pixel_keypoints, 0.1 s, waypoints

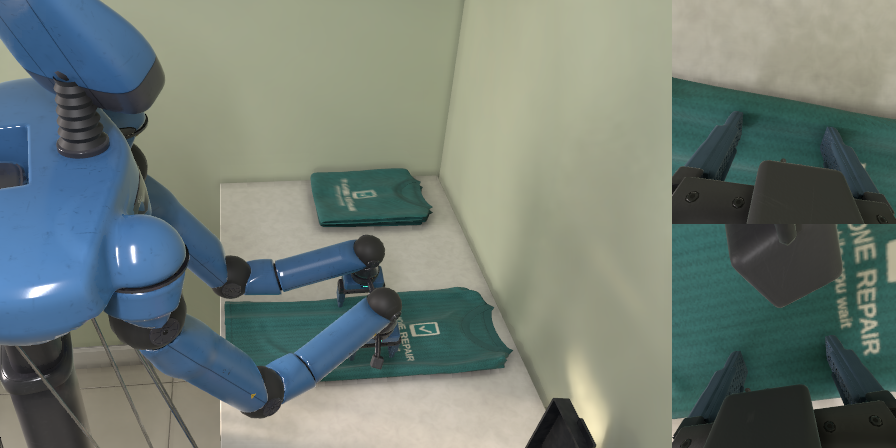R 83 299 1676, -8 58 81, 99 -5 13, 84. L 57 192 1823, -8 58 81, 99 -5 14, 83. Base. Camera 2049, 4 -81 -58

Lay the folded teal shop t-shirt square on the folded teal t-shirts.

R540653500 L527574500 B500500500
